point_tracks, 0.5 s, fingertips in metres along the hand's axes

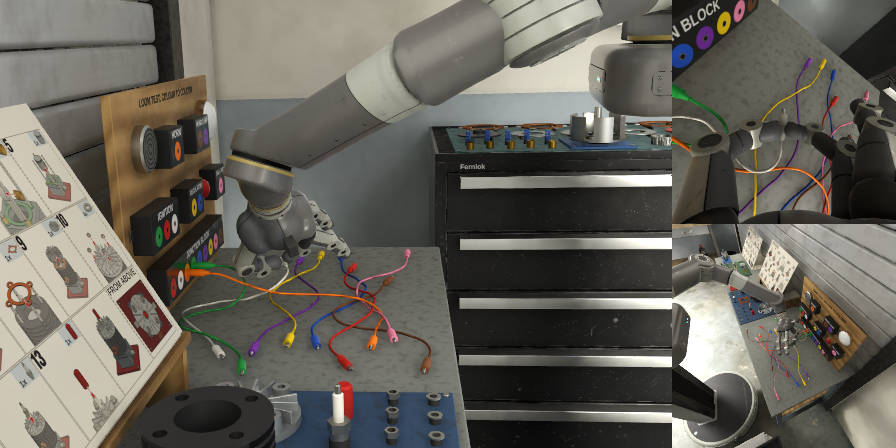R -85 59 1214, 4 51 86, 88 -43 21, 2, tips 0 -15 159, 30 95 177, 0 11 162, -30 96 176. Base. Camera 411, -3 -97 -24
0: (274.0, 222.0, 1.110)
1: (275.8, 263.2, 1.211)
2: (288.2, 257.1, 1.216)
3 thumb: (0.000, -0.015, 0.159)
4 index: (0.030, 0.095, 0.177)
5 middle: (0.000, 0.011, 0.162)
6 ring: (-0.030, 0.096, 0.176)
base: (0.000, 0.000, 0.000)

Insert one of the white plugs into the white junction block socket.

0: (275.7, 226.1, 1.075)
1: (245.4, 272.5, 1.157)
2: (253.3, 265.2, 1.170)
3 thumb: (0.000, 0.008, 0.141)
4 index: (0.030, 0.095, 0.176)
5 middle: (0.000, -0.025, 0.130)
